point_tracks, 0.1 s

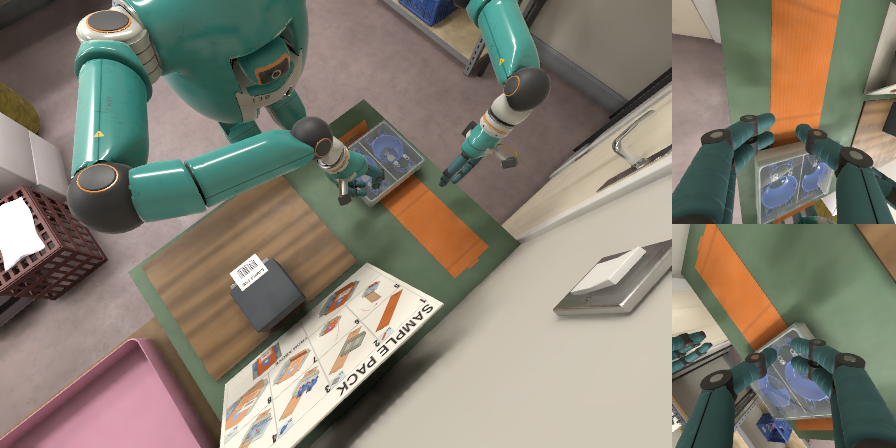R 74 -87 722, 49 24 84, -87 19 45, 14, tips 0 -16 145, 12 15 147, -12 15 146. L 268 -109 732, -28 54 79, -71 44 -56, 22, tips 0 22 146, 12 -18 147, -12 -18 147. Base. Camera 759, -4 -31 -95
0: (342.5, 164.7, 0.621)
1: (373.6, 183.5, 0.714)
2: (360.0, 187.2, 0.730)
3: (0.000, -0.016, 0.145)
4: (0.012, 0.015, 0.147)
5: (-0.012, 0.015, 0.146)
10: (482.3, 137.9, 0.637)
11: (444.1, 179.9, 0.720)
12: (453.2, 173.5, 0.743)
13: (0.000, 0.022, 0.146)
14: (0.012, -0.018, 0.147)
15: (-0.012, -0.018, 0.147)
base: (0.000, 0.000, 0.000)

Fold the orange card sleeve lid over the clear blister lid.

0: (360.2, 185.2, 0.609)
1: (388.6, 195.8, 0.705)
2: (375.2, 201.8, 0.719)
4: (0.012, 0.014, 0.146)
5: (-0.012, 0.016, 0.147)
10: (492.1, 149.4, 0.644)
11: (453.1, 190.0, 0.724)
12: (459.5, 185.4, 0.744)
13: (0.000, 0.019, 0.146)
14: (0.012, -0.015, 0.147)
15: (-0.012, -0.015, 0.147)
